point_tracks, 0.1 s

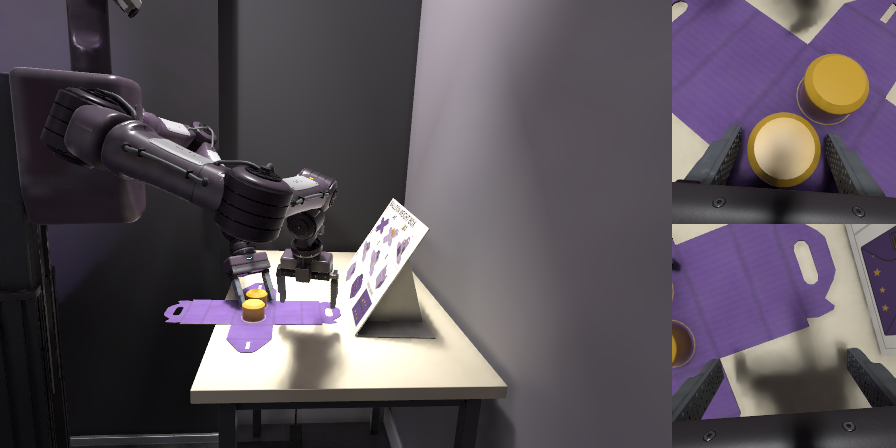R -66 177 1010, -1 89 45, 99 9 -15, 110. L -208 198 1133, 32 91 -25, -77 10 -63, 74. Base. Camera 471, 5 -97 -22
0: (305.8, 254.4, 0.956)
1: (280.2, 295.2, 1.020)
2: (334.2, 301.3, 1.001)
10: (243.8, 255.7, 1.163)
11: (239.7, 302.0, 1.103)
12: (271.3, 294.6, 1.162)
base: (0.000, 0.000, 0.000)

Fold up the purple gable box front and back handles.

0: (305.7, 254.3, 0.956)
1: (280.2, 295.1, 1.020)
2: (334.1, 301.3, 1.000)
10: (244.5, 256.0, 1.164)
11: (240.5, 302.2, 1.105)
12: (272.0, 294.9, 1.164)
